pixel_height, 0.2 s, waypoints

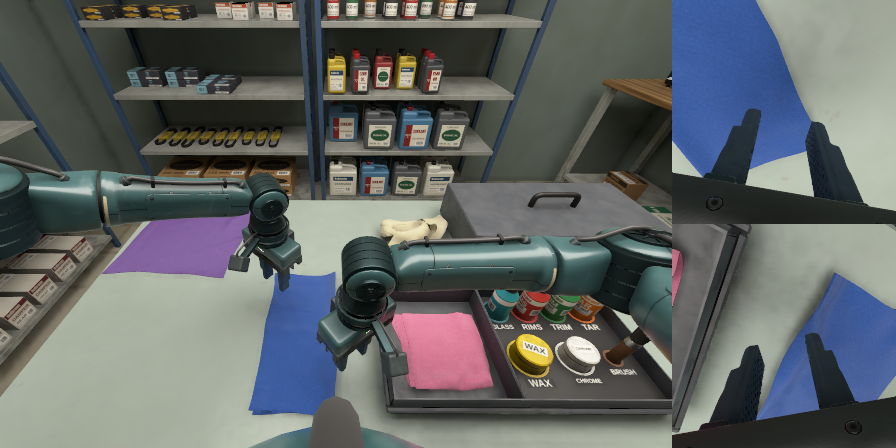R 25 469 226, -6 100 -1, -78 -6 -62, 34. L -125 470 386, -6 100 3, -78 -6 62, 37. Base. Head 0 40. Camera 548, 0 64 77, 100 0 0

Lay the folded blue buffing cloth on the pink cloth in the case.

R349346080502485496505 L262282079498516497500 E500500
